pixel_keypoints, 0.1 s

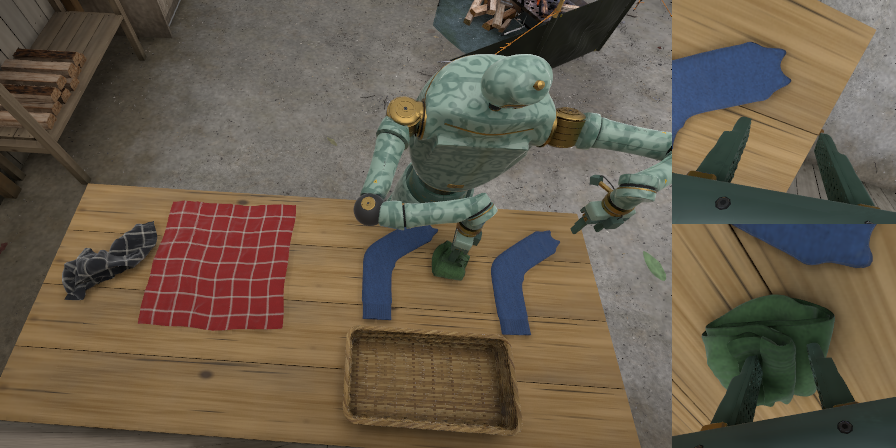R 366 85 1181, -6 60 80, 36 -73 58, 43. L 733 13 1115, -1 48 88, 100 -8 6, 60. Base. Camera 1900, 1 -48 -88

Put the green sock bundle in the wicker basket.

R629503485612548488620522489 L774473500
